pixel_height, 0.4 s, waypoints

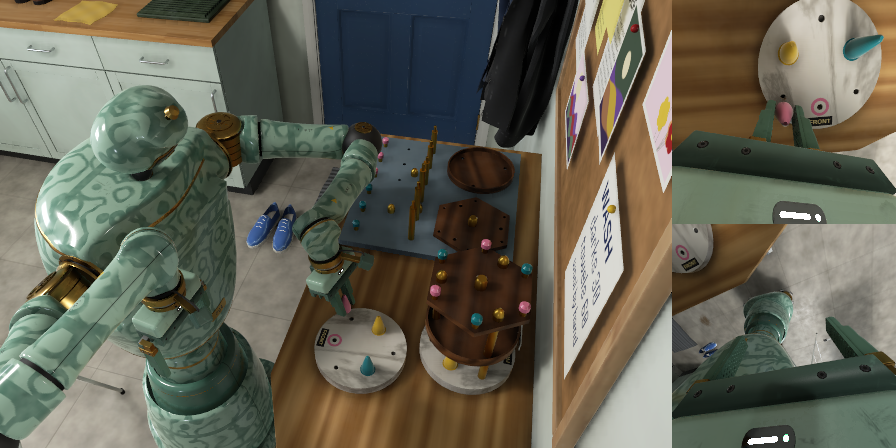R -291 771 503, 0 100 0, -41 0 -91, 110. L -29 947 694, 22 97 -13, -54 1 -84, 24. Base. Camera 1016, -4 71 70, 100 5 0

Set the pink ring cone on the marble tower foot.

R184339245500500500500 L334329063499505500476 B500500500
